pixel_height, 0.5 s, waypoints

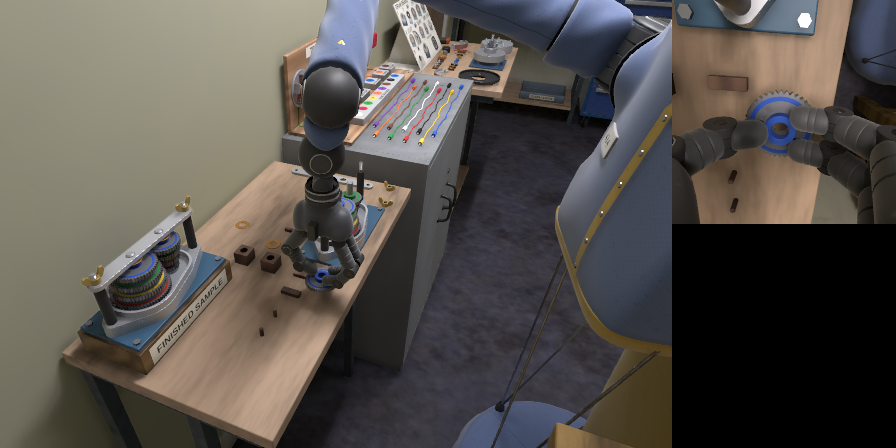R -25 610 677, -1 100 0, 92 0 -38, 16, tips 0 -25 159, 15 14 161, -15 14 161. Base. Camera 656, 0 58 81, 100 0 0

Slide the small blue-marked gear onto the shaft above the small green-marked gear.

R328222145500500500485t500519489i500484490m500484490 B500500500
